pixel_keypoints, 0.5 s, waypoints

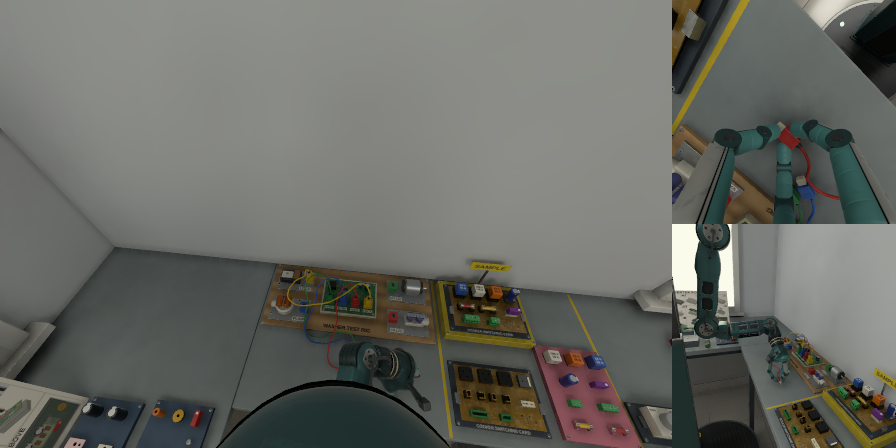R 162 414 734, 20 65 74, -98 20 9, 16, tips 0 -14 151, 15 9 153, -15 9 152. Base. Camera 845, 0 -67 -74

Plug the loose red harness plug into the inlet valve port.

R563715505568730506561733504t500505498i489494495m511494495 B500500500
